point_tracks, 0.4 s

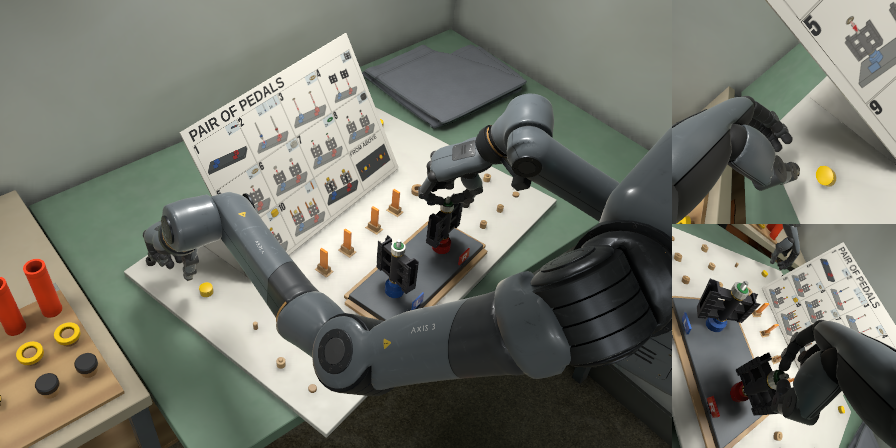R 192 -41 1316, -1 59 81, -99 -11 7, 4, tips 18 30 107, 25 57 109, 6 44 65, -13 42 58. L -270 72 1305, 0 71 71, 64 54 -54, 26, tips 17 -25 124, 25 -68 125, 6 -67 124, -13 -40 67. Base. Camera 1045, 0 -71 -71
0: (453.7, 154.5, 1.219)
1: (451.4, 200.6, 1.315)
2: (437.5, 199.2, 1.317)
3: (0.018, 0.030, 0.107)
4: (0.025, 0.057, 0.109)
5: (0.006, 0.044, 0.065)
6: (-0.013, 0.042, 0.058)
10: (169.4, 215.1, 1.221)
11: (187.1, 272.2, 1.293)
12: (173.1, 257.0, 1.318)
13: (0.017, -0.025, 0.124)
14: (0.025, -0.068, 0.125)
15: (0.006, -0.067, 0.124)
16: (-0.013, -0.040, 0.067)
base: (0.000, 0.000, 0.000)

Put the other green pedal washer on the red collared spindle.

0: (453.7, 153.5, 1.218)
1: (452.1, 199.9, 1.314)
2: (436.8, 198.2, 1.316)
3: (0.018, 0.028, 0.107)
4: (0.025, 0.059, 0.109)
5: (0.006, 0.045, 0.065)
10: (169.4, 215.2, 1.221)
11: (187.1, 272.3, 1.293)
12: (173.1, 257.0, 1.318)
14: (0.025, -0.069, 0.124)
15: (0.006, -0.068, 0.124)
16: (-0.013, -0.041, 0.066)
